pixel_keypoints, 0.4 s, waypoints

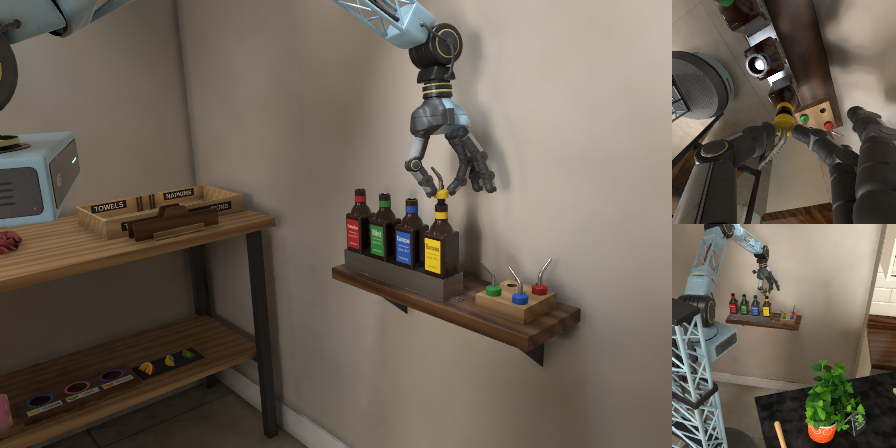R 217 -78 1198, 7 99 10, 98 -9 19, 21, tips 0 -24 175, 30 92 177, 0 21 176, -30 92 177. Base. Camera 1301, -5 -97 -26

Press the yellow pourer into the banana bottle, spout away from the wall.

R601370504599458505610457503t500518493i500502499m500473489r500502499 B500500500
